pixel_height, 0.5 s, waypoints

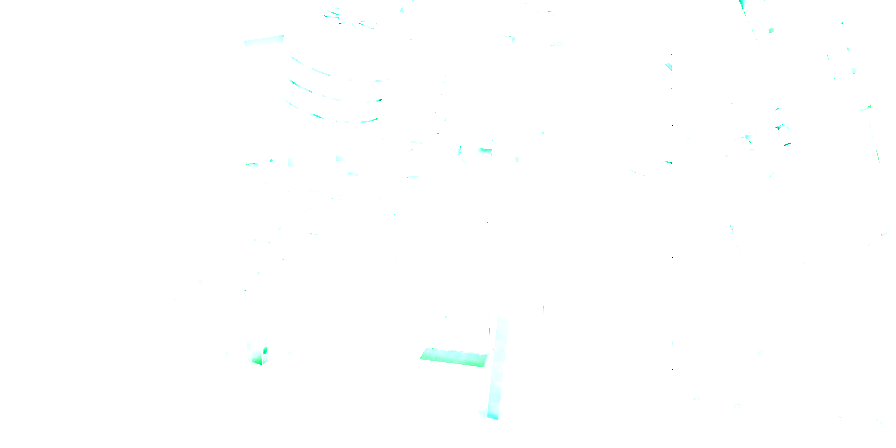R 317 224 1094, 0 100 0, 79 0 62, 128. L 57 275 790, 0 100 0, -79 0 61, 21. Base. Camera 403, 0 36 93, 100 -1 0

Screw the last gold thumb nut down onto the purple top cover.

R524114179 L379202127500513500492 B500500500
